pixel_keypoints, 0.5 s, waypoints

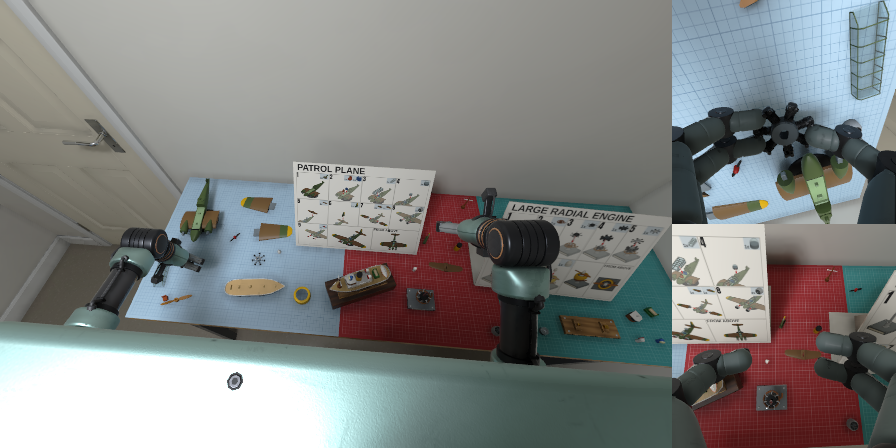R 296 2 631, 10 -11 99, 99 1 -10, 48, tips 0 -34 129, 12 32 130, -12 31 131. L -466 118 846, -11 32 94, -94 -33 0, 30, tips 0 25 129, 12 -22 130, -12 -22 130. Base. Camera 863, 0 -51 -86

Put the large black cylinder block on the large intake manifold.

R647511501612500500638500501t500500500i500500500m500500500 L352554454359549460371545469t500497499i500502499m500502499 B500500500
